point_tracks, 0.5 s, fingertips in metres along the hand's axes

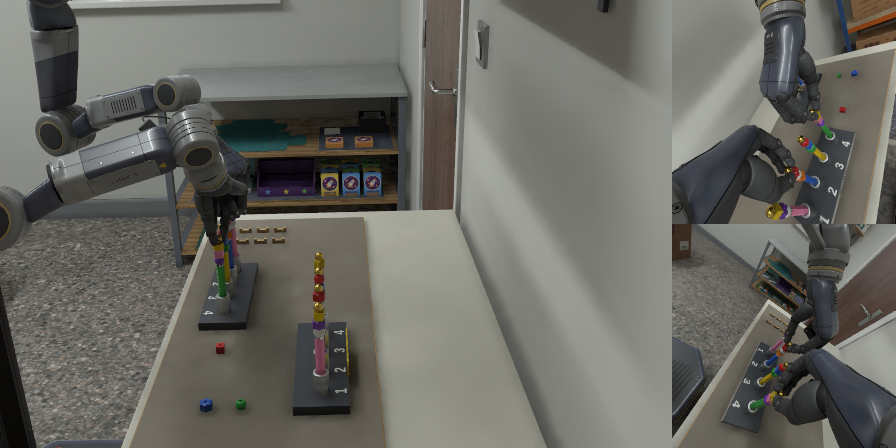R -208 20 1299, 2 92 40, 14 -40 91, 4, tips 16 37 124, 23 55 125, 6 58 126, -10 40 63, -21 40 57. L -208 -24 1402, 2 92 40, -80 -22 56, 4, tips 17 -36 124, 25 -56 125, 7 -55 124, -10 -40 63, -21 -39 56. Base. Camera 1462, -3 -92 -39
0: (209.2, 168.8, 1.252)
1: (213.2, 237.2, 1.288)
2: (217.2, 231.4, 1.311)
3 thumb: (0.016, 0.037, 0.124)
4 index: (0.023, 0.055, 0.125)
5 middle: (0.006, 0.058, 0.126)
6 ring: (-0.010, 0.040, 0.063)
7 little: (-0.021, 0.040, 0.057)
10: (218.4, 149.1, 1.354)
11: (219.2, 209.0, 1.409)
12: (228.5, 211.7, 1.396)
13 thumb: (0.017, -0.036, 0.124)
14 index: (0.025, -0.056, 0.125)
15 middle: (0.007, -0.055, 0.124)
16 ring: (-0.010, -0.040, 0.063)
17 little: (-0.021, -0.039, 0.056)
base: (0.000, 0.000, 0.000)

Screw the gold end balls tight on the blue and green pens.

0: (209.8, 168.9, 1.253)
1: (210.5, 235.7, 1.296)
2: (221.4, 233.2, 1.305)
3 thumb: (0.017, 0.051, 0.119)
4 index: (0.022, 0.051, 0.123)
5 middle: (0.006, 0.049, 0.122)
6 ring: (-0.010, 0.040, 0.059)
7 little: (-0.020, 0.041, 0.054)
10: (218.8, 149.2, 1.356)
11: (224.8, 208.6, 1.412)
12: (223.3, 212.7, 1.394)
13 thumb: (0.016, -0.049, 0.120)
14 index: (0.023, -0.049, 0.122)
15 middle: (0.005, -0.051, 0.123)
16 ring: (-0.010, -0.041, 0.057)
17 little: (-0.021, -0.040, 0.052)
